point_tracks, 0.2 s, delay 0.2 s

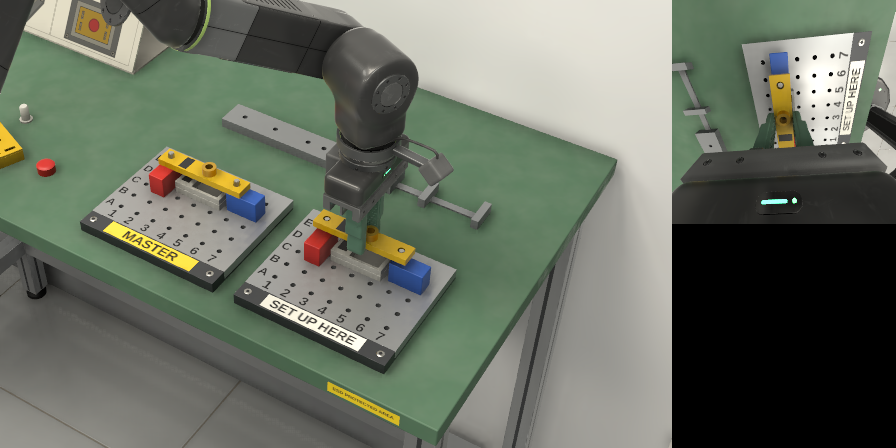R 32 12 1274, -2 73 69, -52 58 -63, 23. Base. Camera 1836, 2 -73 -68
0: (367.0, 153.8, 1.192)
1: (372.0, 222.7, 1.288)
2: (353.4, 244.5, 1.260)
base: (0.000, 0.000, 0.000)

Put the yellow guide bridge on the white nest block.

0: (366.8, 159.6, 1.198)
1: (369.7, 230.2, 1.291)
2: (355.5, 246.9, 1.270)
